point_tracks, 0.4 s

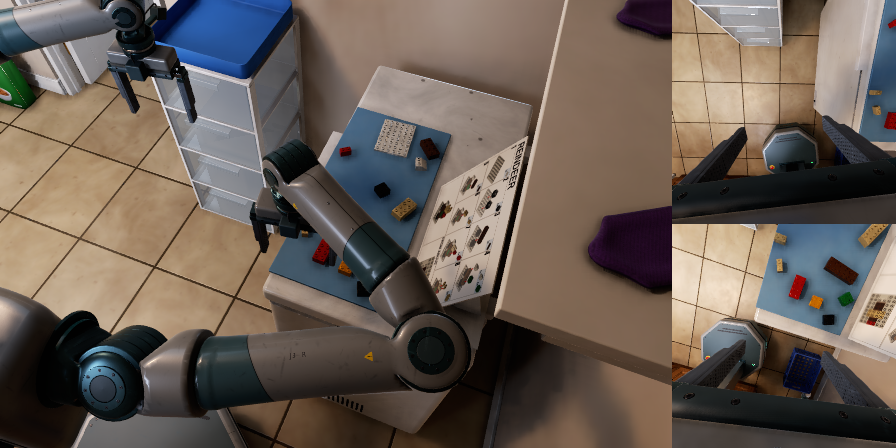R -74 55 973, -2 55 83, 98 18 -10, 128. L -391 -256 1109, -2 55 83, 98 18 -10, 128. Base. Camera 1927, 1 -55 -84
0: (294.4, 216.8, 0.873)
1: (261.7, 243.8, 0.981)
2: (334.0, 257.7, 0.966)
10: (146.1, 66.7, 1.009)
11: (193.3, 115.1, 1.102)
12: (131.6, 104.9, 1.116)
base: (0.000, 0.000, 0.000)

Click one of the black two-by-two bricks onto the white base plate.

0: (293.7, 216.5, 0.873)
1: (261.2, 243.6, 0.981)
2: (333.5, 257.4, 0.966)
10: (145.6, 66.6, 1.009)
11: (192.9, 115.0, 1.102)
12: (131.3, 104.8, 1.117)
base: (0.019, 0.030, -0.092)
